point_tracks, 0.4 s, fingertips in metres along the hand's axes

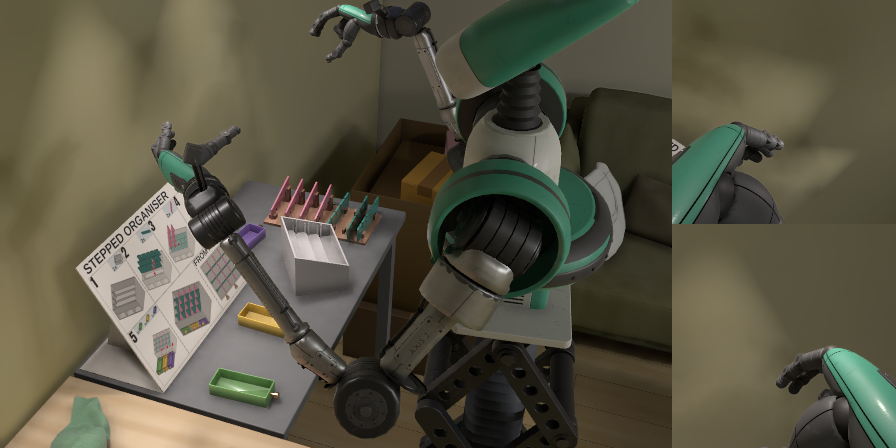R -26 -394 1753, -68 56 47, -40 -82 41, 61, tips 15 8 124, 24 83 126, 6 86 125, -10 40 66, -21 39 60. L -219 -148 1289, 26 -67 70, 95 6 -30, 96, tips 15 12 123, 21 -106 124, 4 -106 125, -13 -107 122, -28 -104 102. Base. Camera 1920, 1 -84 -55
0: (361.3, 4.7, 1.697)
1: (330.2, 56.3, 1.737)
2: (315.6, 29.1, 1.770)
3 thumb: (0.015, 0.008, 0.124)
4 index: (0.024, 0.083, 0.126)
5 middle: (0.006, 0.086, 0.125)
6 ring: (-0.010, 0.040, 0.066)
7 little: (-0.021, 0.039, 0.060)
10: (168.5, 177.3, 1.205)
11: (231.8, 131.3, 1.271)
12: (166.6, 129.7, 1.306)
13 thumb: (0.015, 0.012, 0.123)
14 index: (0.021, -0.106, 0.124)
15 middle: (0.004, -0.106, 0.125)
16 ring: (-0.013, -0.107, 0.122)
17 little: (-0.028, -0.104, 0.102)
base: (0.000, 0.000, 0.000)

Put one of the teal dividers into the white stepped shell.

0: (366.8, 42.8, 1.752)
1: (340.8, 89.5, 1.810)
2: (327.8, 73.7, 1.821)
3 thumb: (0.015, 0.024, 0.124)
4 index: (0.024, 0.063, 0.126)
5 middle: (0.006, 0.067, 0.125)
10: (168.8, 177.1, 1.204)
11: (232.1, 131.1, 1.271)
12: (166.9, 129.5, 1.306)
